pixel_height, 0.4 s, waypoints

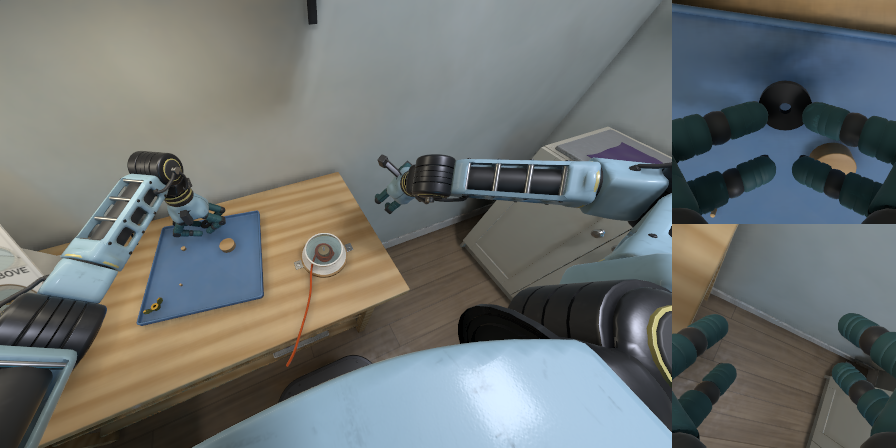R 157 441 448, -8 76 64, 64 -45 62, 66, tips 19 -41 126, 19 41 125, -19 41 125, -19 -41 126. L -362 518 362, 0 100 0, 94 0 35, 18, tips 19 17 109, 19 -16 109, -19 -13 107, -19 13 107. Base. Camera 552, 0 80 60, 100 0 0

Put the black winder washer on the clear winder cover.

R392188111500500500501t500500500i500501500m500500500r500500500 L230231053500500500485t500497498i500505497m500501499r500499499 B500500500
